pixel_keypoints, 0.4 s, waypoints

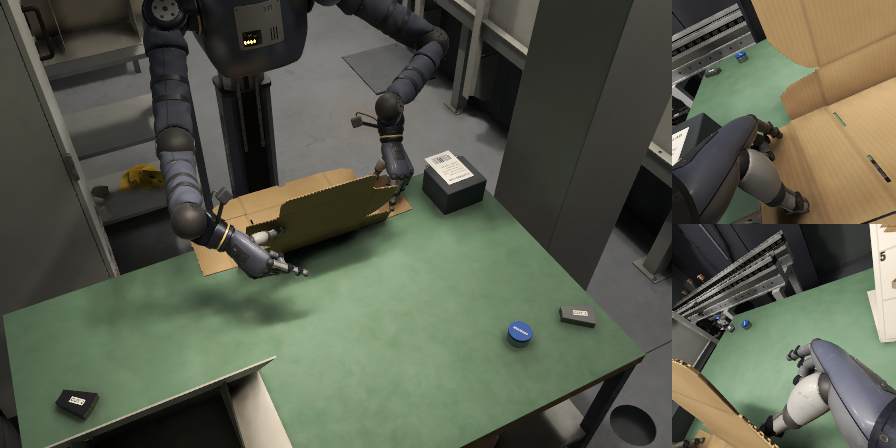R -93 58 1348, 74 -5 67, 44 78 -44, 67, tips 15 -9 124, 15 103 125, 6 43 74, -10 40 66, -21 39 60. L 121 -78 1665, -25 76 60, -45 -64 63, 63, tips 16 7 124, 15 -99 126, 6 -44 74, -10 -40 66, -21 -39 60. Base. Camera 1150, 0 -70 -71

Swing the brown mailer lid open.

R407499522436476531459521531t500499500i500500500m500500501r500500501l500500500 L559403505537443507553476505t499499500i499497499m500500500r500500501l501500500 B500500500
